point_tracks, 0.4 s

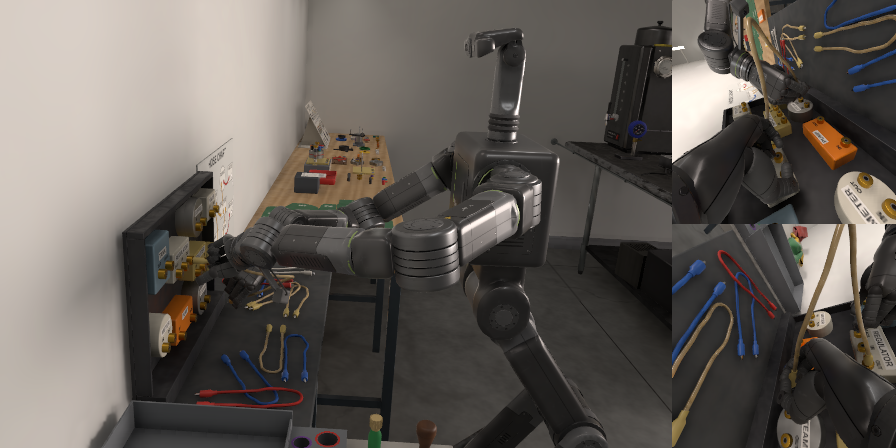R -228 186 1373, -52 79 33, -24 23 -94, 0, tips 15 41 105, 20 48 107, 7 45 62, -10 43 56, -22 42 51. L -267 108 1210, -88 41 25, -19 18 -96, 13, tips 18 -27 106, 17 -67 108, 6 -44 74, -10 -40 66, -21 -39 59. Base. Camera 1513, 4 -95 -29
0: (259.7, 264.4, 1.334)
1: (236.3, 303.6, 1.382)
2: (232.8, 306.8, 1.364)
3: (0.015, 0.041, 0.105)
4: (0.020, 0.048, 0.107)
5: (0.007, 0.045, 0.062)
6: (-0.010, 0.043, 0.056)
7: (-0.022, 0.042, 0.051)
10: (251.8, 253.0, 1.180)
11: (197.8, 279.2, 1.194)
12: (204.5, 274.8, 1.226)
13: (0.018, -0.027, 0.106)
14: (0.017, -0.067, 0.108)
15: (0.006, -0.044, 0.074)
16: (-0.010, -0.040, 0.066)
17: (-0.021, -0.039, 0.059)
base: (0.000, 0.000, 0.000)

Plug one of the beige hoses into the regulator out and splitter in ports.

0: (252.4, 267.8, 1.337)
1: (240.9, 312.8, 1.383)
2: (236.0, 315.5, 1.365)
3: (0.019, 0.055, 0.097)
4: (0.023, 0.035, 0.097)
5: (0.007, 0.045, 0.063)
6: (-0.010, 0.043, 0.055)
10: (251.9, 253.0, 1.180)
11: (197.9, 279.2, 1.194)
12: (204.7, 274.7, 1.226)
